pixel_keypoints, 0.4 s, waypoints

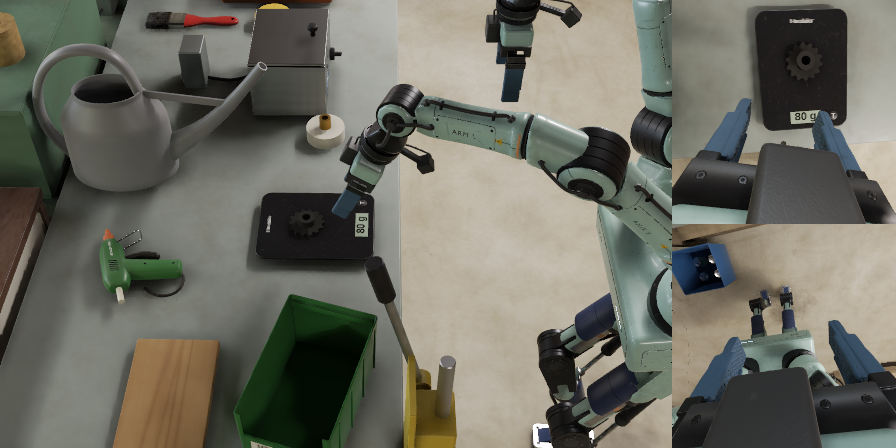R 295 -254 1549, 2 68 73, 4 -73 68, 94. L 21 -53 1570, -37 55 75, 27 -71 65, 70. Camera 1262, -2 -68 -73

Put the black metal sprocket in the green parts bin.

L507423561485448557468497560
